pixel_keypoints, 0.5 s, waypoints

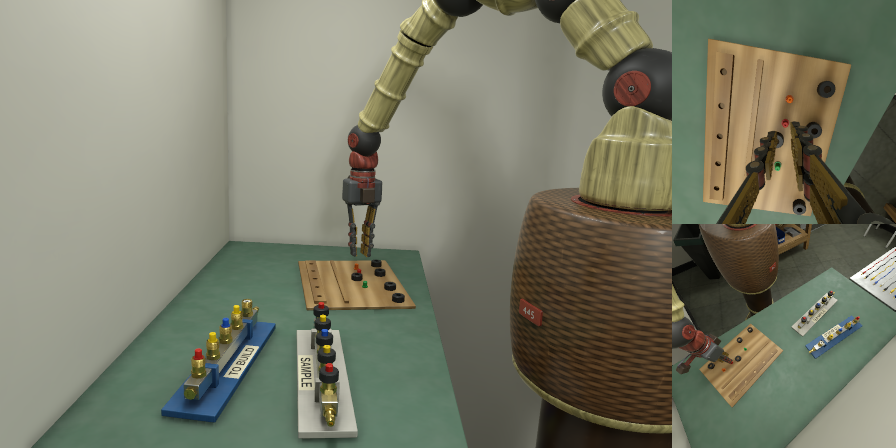R 62 62 1459, -3 97 23, 95 -5 32, 20. Base. Camera 1333, 3 -97 -24

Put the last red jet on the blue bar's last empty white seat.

R524494511516563509529559512 B500500500
